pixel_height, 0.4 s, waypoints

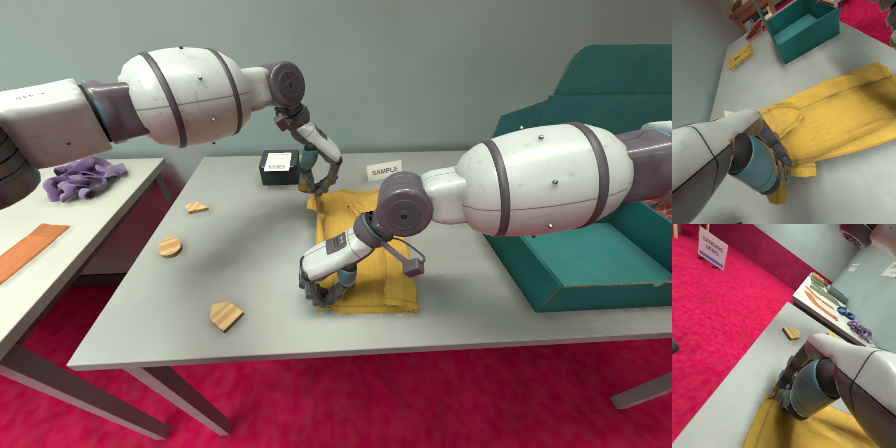R -17 467 297, -3 100 -1, -100 -3 -4, 0, tips 23 52 151, 30 69 154, 7 65 152. L -54 390 573, -24 97 -5, -94 -24 -24, 0, tips 22 -53 151, 29 -69 154, 6 -66 152. Base. Head -5 42. Camera 490, 0 67 74, 100 0 0

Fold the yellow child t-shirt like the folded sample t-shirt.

R330293034500501512500t502519492i499482493m500496499 L330182117497515514501t503480491i500517493m500505498 B500500500 E500499
